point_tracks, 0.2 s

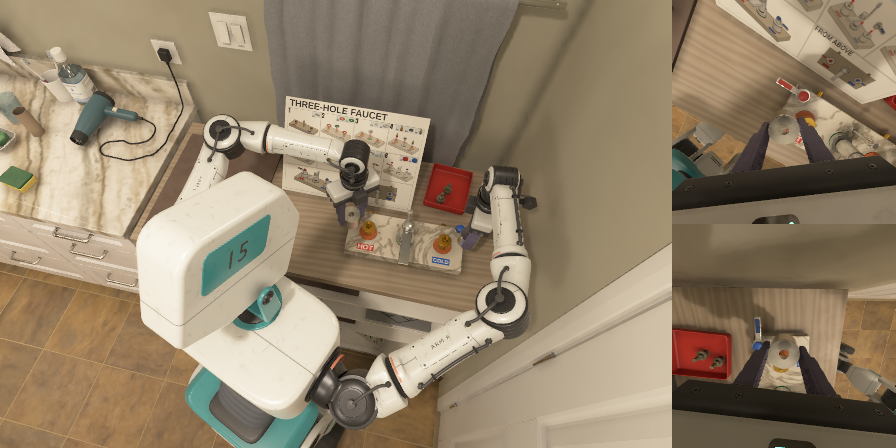R 363 34 1121, 1 50 87, -35 81 -47, 51. L 43 -22 1155, 0 50 86, 89 -40 23, 51. Base. Camera 1115, -1 -50 -86
0: (482.0, 212.4, 1.017)
1: (471.3, 224.7, 1.137)
2: (466.1, 246.4, 1.104)
10: (351.8, 190.6, 1.052)
11: (361.3, 210.1, 1.164)
12: (338.9, 220.0, 1.147)
base: (0.000, 0.000, 0.000)

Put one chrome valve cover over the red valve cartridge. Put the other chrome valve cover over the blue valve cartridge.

0: (467.0, 205.8, 1.014)
1: (457.2, 220.3, 1.132)
2: (453.1, 239.1, 1.103)
10: (366.9, 188.6, 1.043)
11: (372.3, 207.3, 1.157)
12: (356.0, 219.5, 1.137)
